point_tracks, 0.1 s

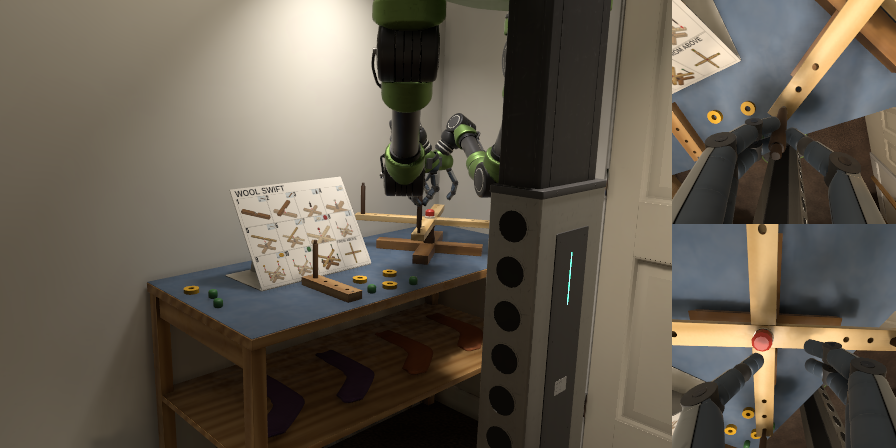R 351 -98 2111, 4 98 20, 99 -1 -15, 44, tips 0 -31 146, 12 30 146, -12 30 146. L 260 -71 1895, -6 98 19, 97 1 25, 4, tips 0 9 145, 12 -13 147, -12 -12 147. Base. Camera 1351, 0 -98 -21
0: (438.6, 158.6, 2.087)
1: (429.2, 194.2, 2.116)
2: (448.4, 194.0, 2.106)
3: (0.000, -0.031, 0.146)
4: (0.012, 0.030, 0.146)
5: (-0.012, 0.030, 0.146)
10: (424.1, 160.1, 1.872)
11: (424.5, 199.7, 1.898)
12: (417.0, 199.5, 1.892)
13: (0.000, 0.009, 0.145)
14: (0.012, -0.013, 0.147)
15: (-0.012, -0.012, 0.147)
base: (0.000, 0.000, 0.000)

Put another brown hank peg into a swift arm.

0: (438.7, 158.5, 2.087)
1: (429.2, 194.2, 2.116)
2: (448.5, 193.9, 2.106)
10: (423.8, 163.0, 1.874)
11: (423.7, 202.6, 1.899)
12: (417.5, 202.5, 1.894)
13: (0.000, 0.002, 0.143)
14: (0.012, -0.006, 0.144)
15: (-0.012, -0.007, 0.145)
